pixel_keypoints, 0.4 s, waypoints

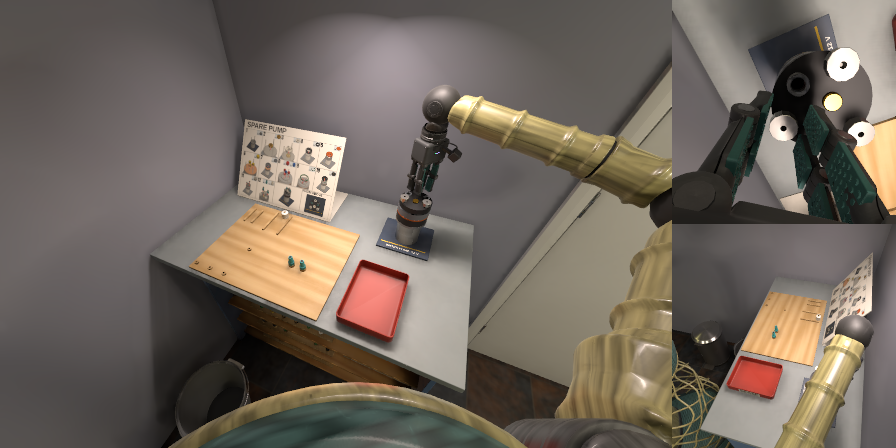R 256 -119 776, 1 73 68, -88 32 -34, 32. Base. Head -13 43. Camera 1521, 0 -73 -68

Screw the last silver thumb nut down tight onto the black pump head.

R592385500587438496578442504 B500500500
